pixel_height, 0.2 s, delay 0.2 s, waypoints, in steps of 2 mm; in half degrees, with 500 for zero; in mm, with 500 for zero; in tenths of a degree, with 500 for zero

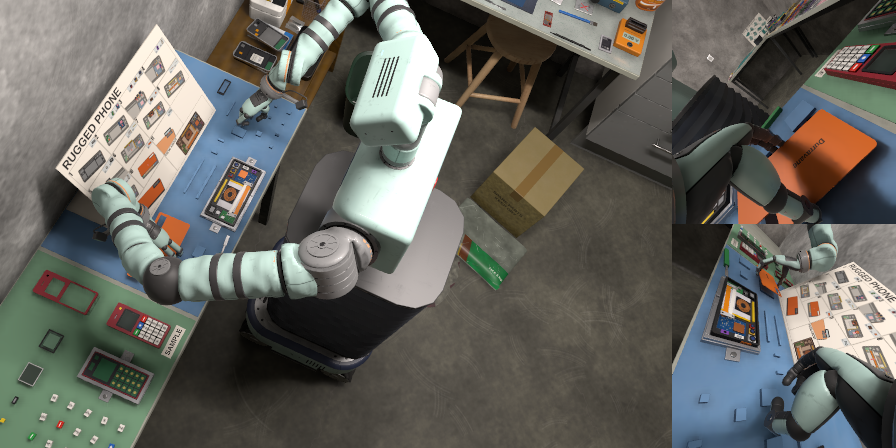R 30 1434 842, 0 100 0, -89 0 -46, 9, tips 14 24 91, 15 56 92, 5 36 62. L -175 1470 493, 0 100 0, -92 0 38, 78, tips 15 5 104, 18 -85 105, 3 -85 106. Base. Camera 2297, 16 92 37, 98 -17 0

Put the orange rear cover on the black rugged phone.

R251122432500500500501t501500499i500500500m500500500 L181226425500499499486t500490501i499504501m500504501 B500500500
